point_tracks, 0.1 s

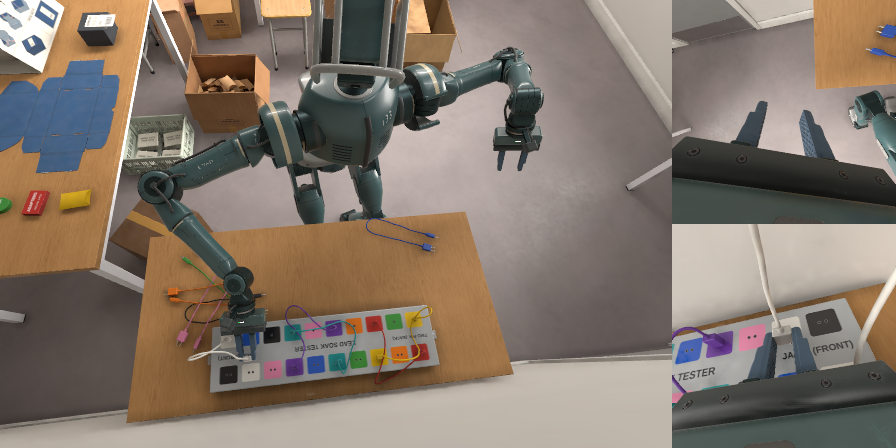R -236 350 875, 6 98 19, -99 7 -8, 21. L 512 -171 963, 21 63 75, -94 -7 32, 42. Base. Camera 1045, 4 -41 -91
0: (241.7, 312.0, 0.853)
1: (254.4, 353.0, 0.877)
2: (238.9, 354.6, 0.873)
10: (517.4, 130.5, 0.874)
11: (497.2, 164.8, 0.973)
12: (520.8, 165.0, 0.953)
base: (0.000, 0.000, 0.000)

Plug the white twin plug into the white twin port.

0: (241.6, 312.4, 0.854)
1: (250.6, 353.6, 0.877)
2: (242.4, 354.5, 0.875)
